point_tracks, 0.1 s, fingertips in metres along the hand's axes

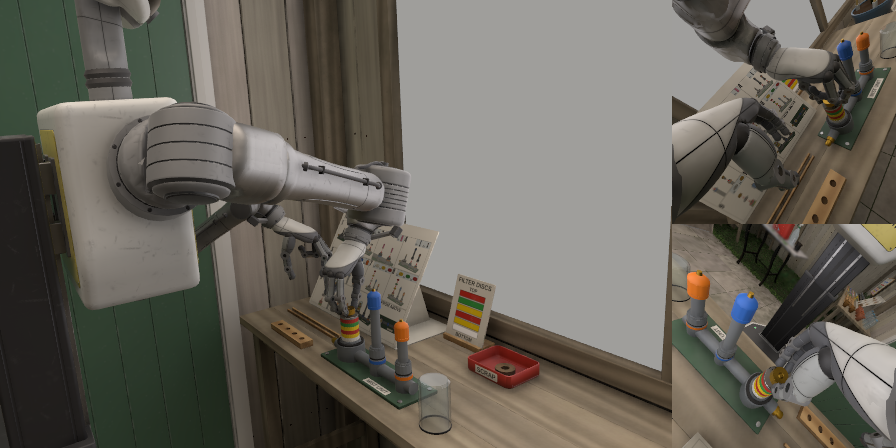R 27 188 1265, 7 97 21, -68 20 -70, 25, tips 15 29 135, 26 71 135, 7 70 136, -11 44 71. L -71 120 1369, 12 97 21, -99 13 -1, 59, tips 12 -13 134, 26 -88 135, 7 -88 136, -11 -44 71. Base. Camera 585, -7 -97 -21
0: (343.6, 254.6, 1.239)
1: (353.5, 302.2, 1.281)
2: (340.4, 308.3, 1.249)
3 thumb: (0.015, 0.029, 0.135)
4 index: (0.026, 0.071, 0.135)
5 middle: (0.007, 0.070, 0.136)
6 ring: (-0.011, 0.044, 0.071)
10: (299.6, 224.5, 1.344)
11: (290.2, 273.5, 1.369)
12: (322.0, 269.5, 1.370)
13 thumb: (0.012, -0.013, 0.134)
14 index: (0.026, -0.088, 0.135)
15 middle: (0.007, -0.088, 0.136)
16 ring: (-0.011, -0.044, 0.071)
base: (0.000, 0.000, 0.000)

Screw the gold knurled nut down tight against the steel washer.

0: (343.2, 254.7, 1.239)
1: (352.6, 303.8, 1.271)
2: (341.5, 306.8, 1.258)
3 thumb: (0.015, 0.038, 0.132)
4 index: (0.025, 0.068, 0.135)
5 middle: (0.007, 0.066, 0.134)
6 ring: (-0.011, 0.043, 0.070)
10: (299.3, 224.5, 1.345)
11: (290.0, 273.5, 1.370)
12: (321.8, 269.4, 1.371)
13 thumb: (0.013, -0.013, 0.134)
14 index: (0.026, -0.089, 0.135)
15 middle: (0.007, -0.089, 0.136)
16 ring: (-0.011, -0.043, 0.071)
